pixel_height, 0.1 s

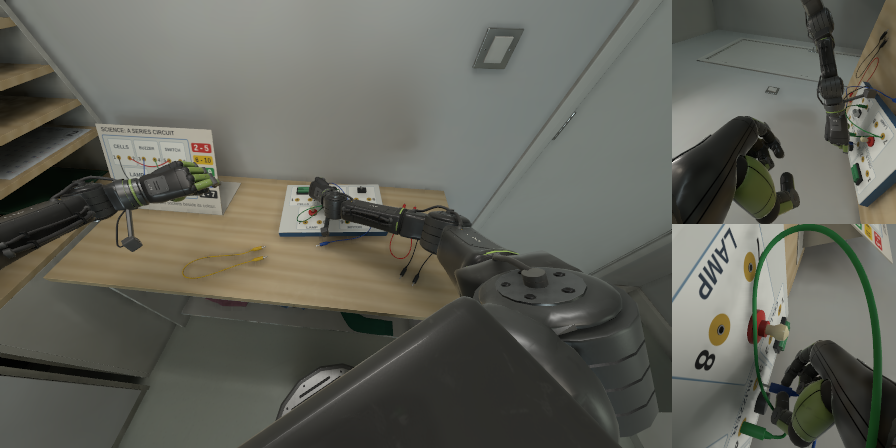R -33 576 641, 34 53 78, -91 -4 42, 0, tips 18 35 106, 19 57 108, 6 45 65, -10 43 57, -22 41 52. L -314 381 443, 38 56 73, -86 50 7, 10, tips 18 -29 106, 18 -65 107, 7 -43 74, -10 -40 67, -21 -39 60. Base. Head -29 50. Camera 641, 0 77 64, 100 0 0

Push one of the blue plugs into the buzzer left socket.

R326191059500500500499t500504498i501496498m500500500r500500499l500501499 L212185260500500500501t500501500i500500500m500500500l500500500 E500500
